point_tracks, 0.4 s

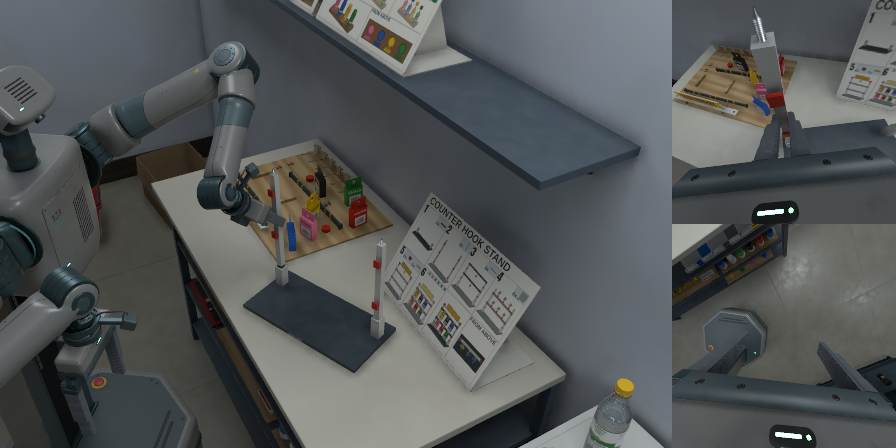R -428 318 1222, 0 80 60, -12 59 -79, 128. L -152 -11 1701, 44 22 87, 79 35 -49, 15. Base. Camera 1999, 0 -80 -60
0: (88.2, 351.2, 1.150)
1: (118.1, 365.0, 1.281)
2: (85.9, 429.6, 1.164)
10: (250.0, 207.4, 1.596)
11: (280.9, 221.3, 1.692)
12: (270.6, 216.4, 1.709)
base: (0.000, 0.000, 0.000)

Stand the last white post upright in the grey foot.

0: (88.1, 351.1, 1.151)
1: (118.0, 365.1, 1.281)
2: (85.8, 429.6, 1.163)
10: (251.1, 220.7, 1.620)
11: (279.4, 232.4, 1.719)
12: (273.5, 229.7, 1.729)
